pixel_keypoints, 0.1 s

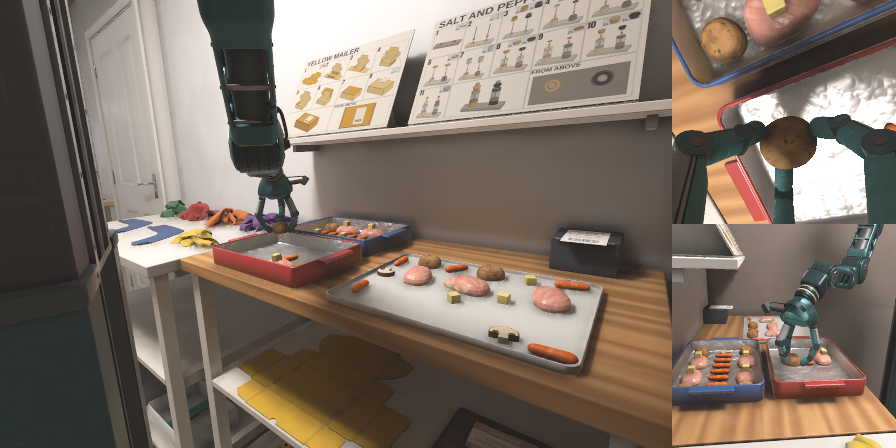R -163 5 1006, 6 93 37, -4 38 -93, 45, tips 0 -27 152, 31 18 152, -26 15 152. Base. Camera 270, -5 -98 -19

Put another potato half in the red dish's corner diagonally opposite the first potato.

R434445518440499511438508525t500507498i493495498m509495497 B500500500
